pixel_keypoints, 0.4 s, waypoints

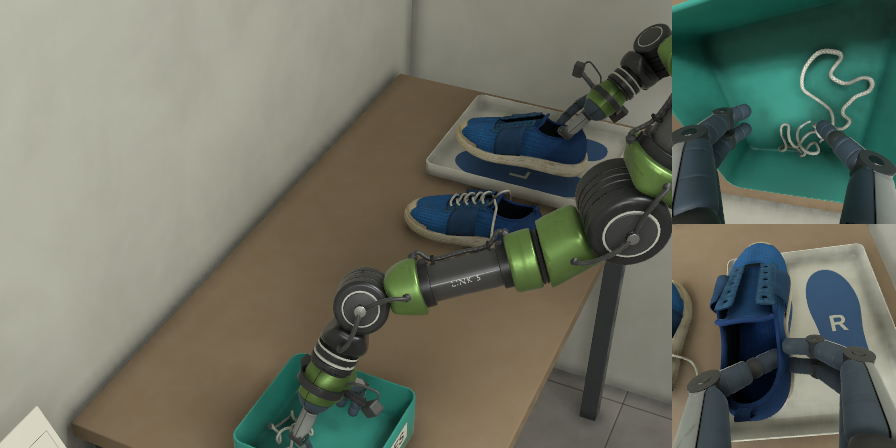R 426 -176 2126, -56 44 70, 47 -53 71, 1, tips 0 -9 129, 12 7 130, -12 10 131. L -12 283 1583, -1 64 77, -65 58 -49, 72, tips 0 45 145, 12 -44 147, -12 -44 147. Base. Camera 1213, -1 -81 -59

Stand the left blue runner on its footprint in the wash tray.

R765339511719390512721384510t500516488i500489493m500485490 L486727495470825499513754497t500500500i500500500m500500500 B500500500
